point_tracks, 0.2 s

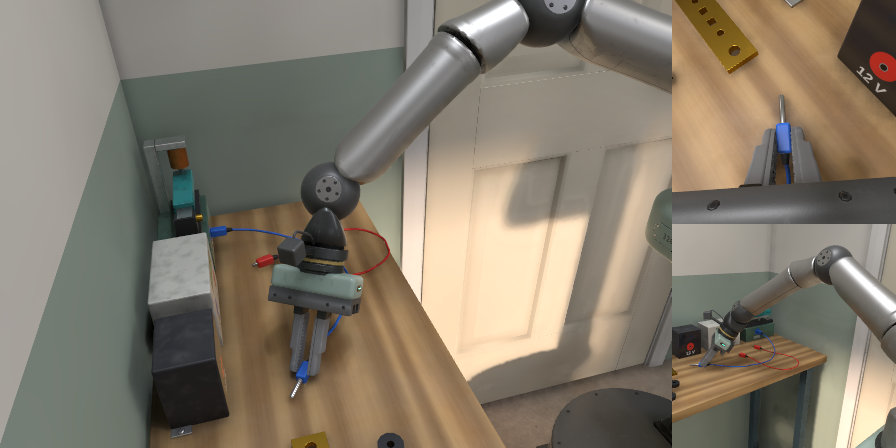R -39 179 682, -14 99 -1, -95 -13 30, 13. Camera 1351, -5 -84 -54
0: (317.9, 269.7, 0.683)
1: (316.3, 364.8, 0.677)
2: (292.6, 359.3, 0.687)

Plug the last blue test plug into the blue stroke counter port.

0: (317.0, 260.5, 0.676)
1: (310.4, 355.4, 0.671)
2: (295.9, 352.0, 0.677)
